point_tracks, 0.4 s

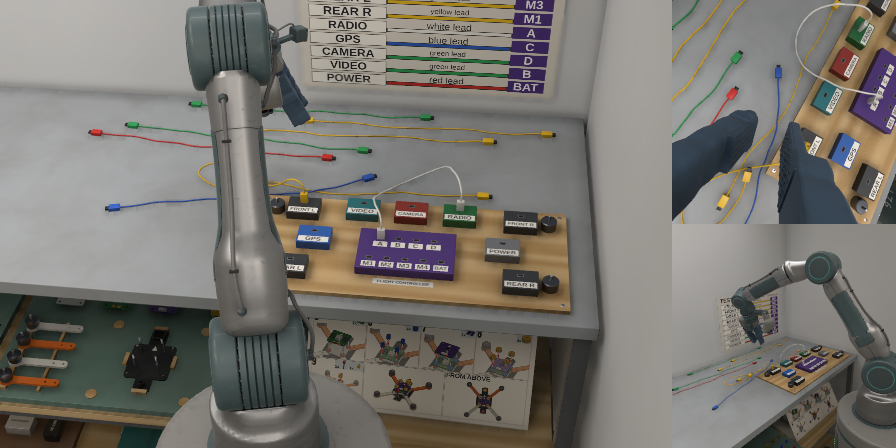R -64 -188 1788, 44 70 57, 10 59 -80, 26. Base. Camera 1964, -3 -76 -65
0: (265.6, 60.5, 1.719)
1: (297.4, 108.1, 1.806)
2: (299.4, 121.5, 1.769)
base: (0.000, 0.000, 0.000)

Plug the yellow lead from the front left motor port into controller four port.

0: (217.1, 99.7, 1.760)
1: (269.7, 130.2, 1.835)
2: (271.5, 144.4, 1.796)
